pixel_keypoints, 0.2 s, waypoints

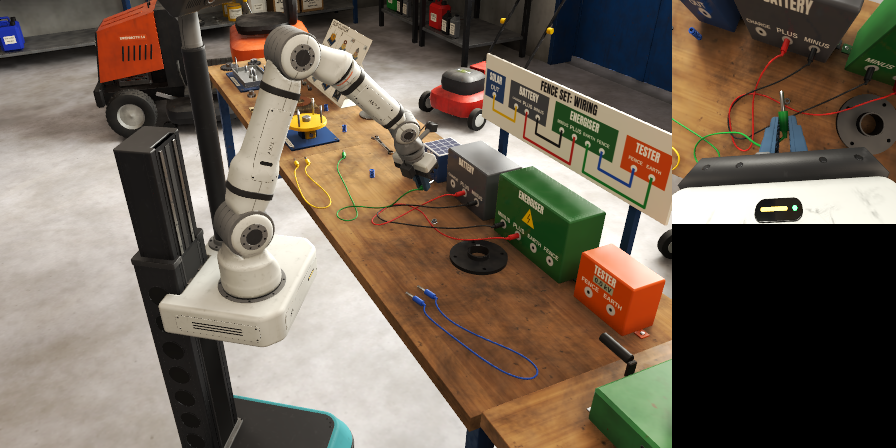R 239 -108 1690, 32 60 73, 73 34 -60, 12. Base. Camera 1801, -5 -85 -53

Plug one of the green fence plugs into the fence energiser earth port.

R589407468598450466603455470 B500500500
